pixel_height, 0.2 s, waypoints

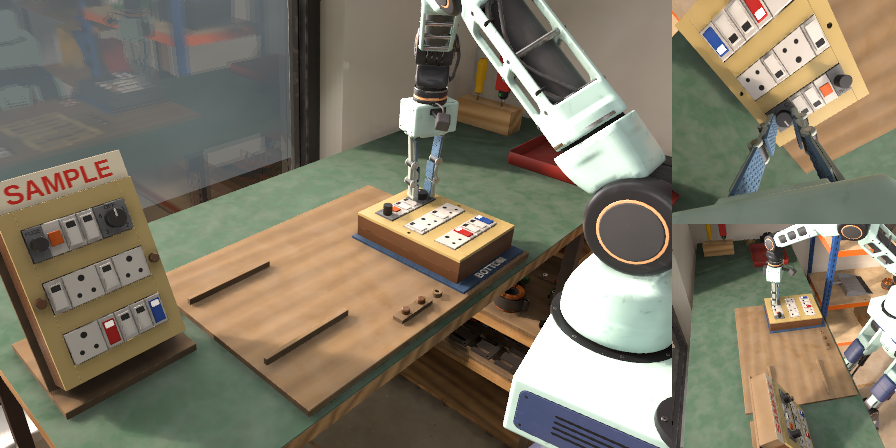R 182 516 1086, 0 100 0, -91 0 -42, 25. Base. Camera 611, 1 49 87, 100 -2 0

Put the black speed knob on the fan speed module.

R421186095500501500510 B500500500
